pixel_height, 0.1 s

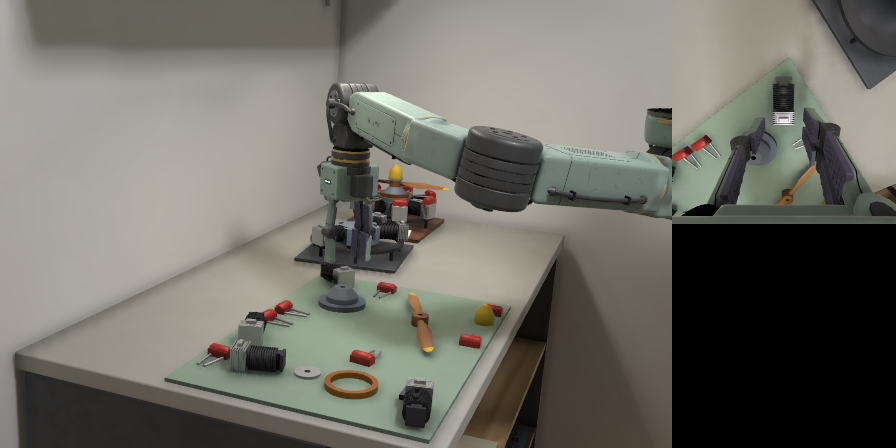R 35 369 1324, 0 100 1, 84 -1 54, 48. Base. Camera 442, 1 24 97, 100 -5 0

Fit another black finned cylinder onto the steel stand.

R344259054 B500500500
